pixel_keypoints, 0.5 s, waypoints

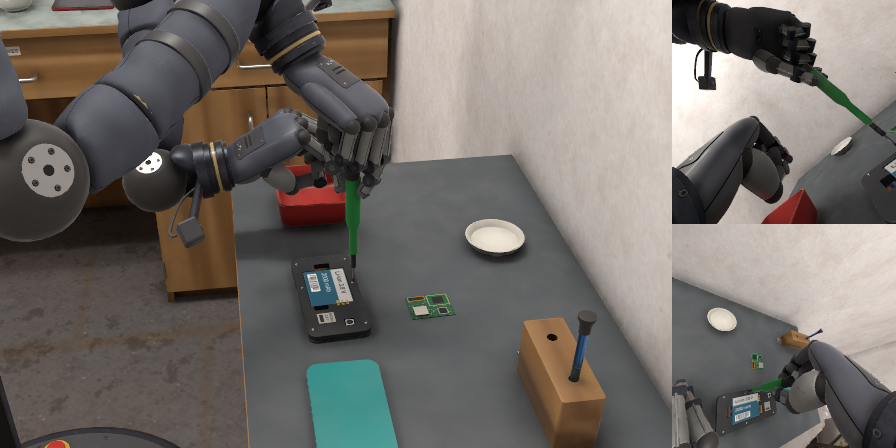R 18 -42 910, -2 90 43, 90 21 -39, 3, tips 16 34 124, 16 59 125, 6 45 63, -10 43 56, -22 42 50. L 11 -63 1042, 84 26 48, -51 71 50, 0, tips 21 -44 80, 18 -48 125, 6 -43 74, -10 -40 67, -22 -39 60. Base. Camera 1489, -1 -83 -56

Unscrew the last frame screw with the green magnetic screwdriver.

R520265497508432497524437498t503519493i503482493m500500500r500499500l500500500 L420373500t500500499i500500500m500500500r500500500l500500500 B500500500
